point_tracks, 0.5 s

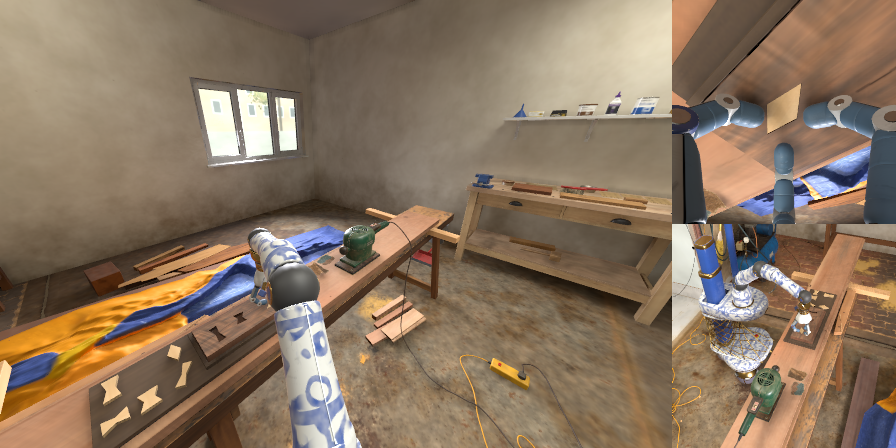R -229 274 807, 2 90 44, -91 -16 37, 36, tips 0 -27 133, 23 13 132, -22 13 132. Base. Head -49 23. Camera 685, 0 -92 -39
0: (266.0, 272.5, 0.754)
1: (277.7, 301.4, 0.796)
2: (265.1, 296.9, 0.817)
3: (0.000, -0.027, 0.133)
4: (0.023, 0.013, 0.132)
5: (-0.022, 0.013, 0.132)
base: (0.000, 0.000, 0.000)
head: (-0.855, 0.404)

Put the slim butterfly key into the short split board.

0: (258.1, 270.0, 0.723)
1: (270.2, 300.0, 0.767)
2: (258.1, 295.9, 0.785)
3: (0.000, -0.024, 0.132)
4: (0.021, 0.012, 0.132)
5: (-0.020, 0.012, 0.132)
